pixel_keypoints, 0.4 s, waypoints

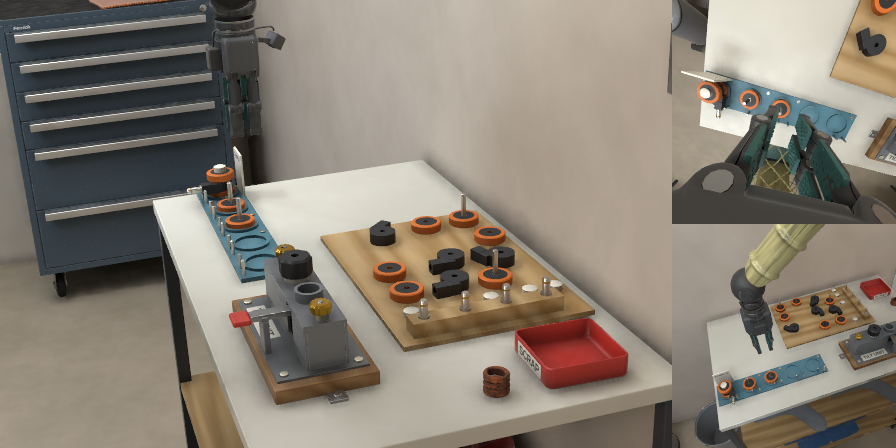R -153 -169 1749, 5 92 38, 28 35 -89, 25. Camera 686, -6 -92 -38

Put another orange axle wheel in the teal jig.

R439213480441317481447328480
